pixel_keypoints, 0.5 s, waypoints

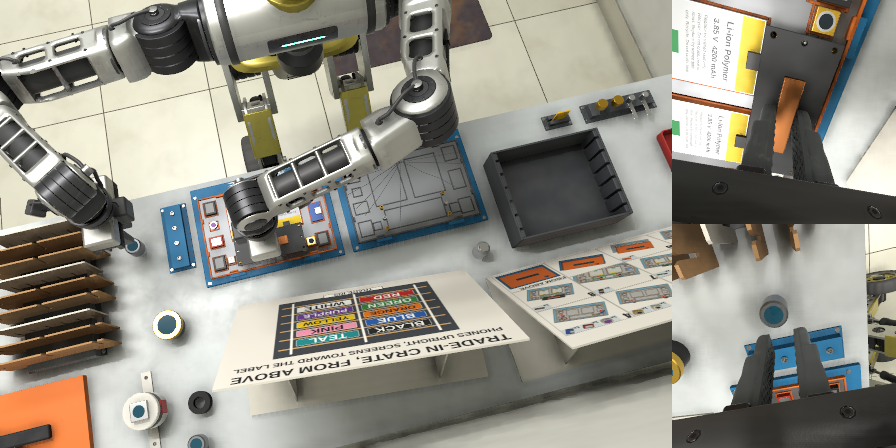R -366 14 948, 2 29 96, -24 -93 29, 18. L -123 33 998, 3 29 96, 24 93 -29, 15. Base. Camera 989, -2 -29 -96

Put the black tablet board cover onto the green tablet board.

R260478500291526500288495500 L422497502434537503430515501 B500500500
